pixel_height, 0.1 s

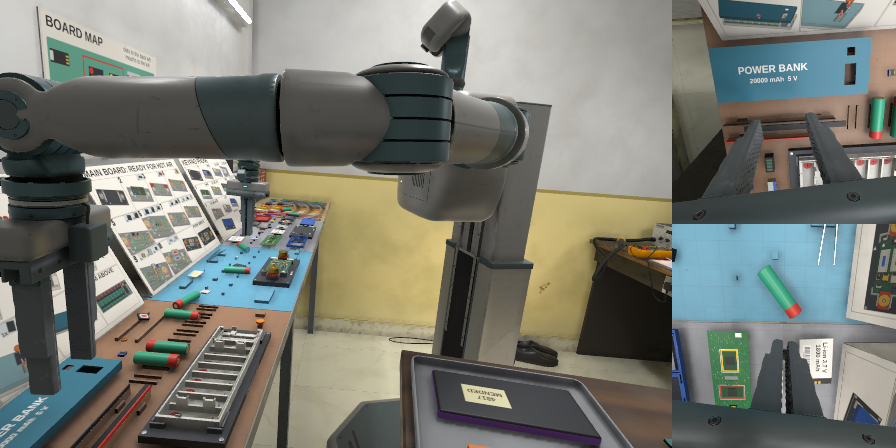R -271 306 1188, 0 100 0, -99 0 17, 5. L -277 255 361, 0 100 0, -4 0 100, 50. Base. Camera 352, 2 21 98, 100 -7 0

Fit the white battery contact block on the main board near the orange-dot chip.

R246221066500500500495 L065363096 B500500500
